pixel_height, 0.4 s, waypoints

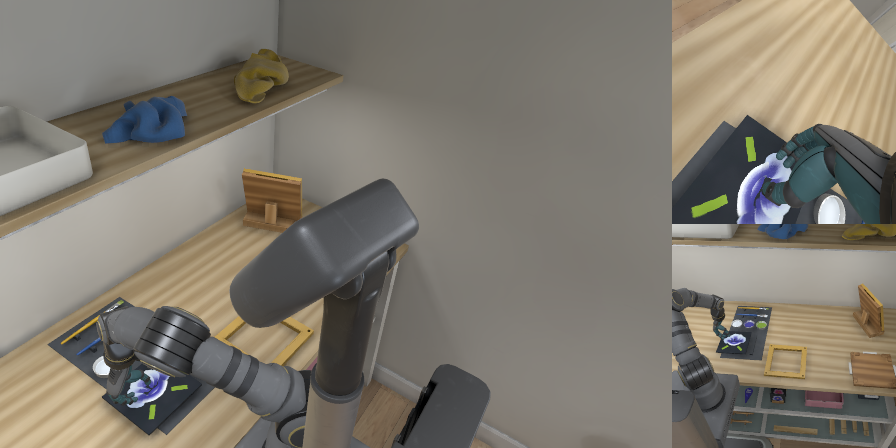R -343 982 673, 36 84 41, -60 54 -58, 31, tips 13 18 104, 18 62 106, 3 61 105. Base. Camera 1049, 6 58 81, 99 -10 0

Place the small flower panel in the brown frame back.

R124406050514474483501t500500500i500500500m500500500 B500500500
